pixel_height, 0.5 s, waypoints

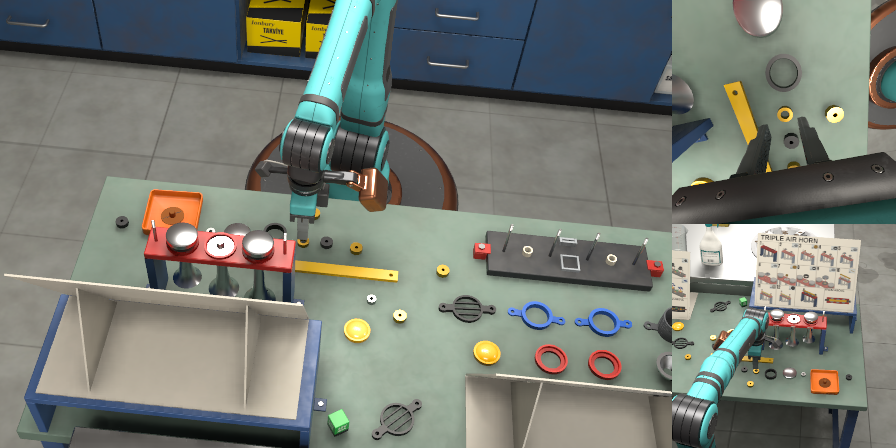R 5 1314 1090, 0 100 0, 8 0 100, 35. Camera 1374, 4 77 64, 100 -5 0

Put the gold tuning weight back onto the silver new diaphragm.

R303237017500500500500
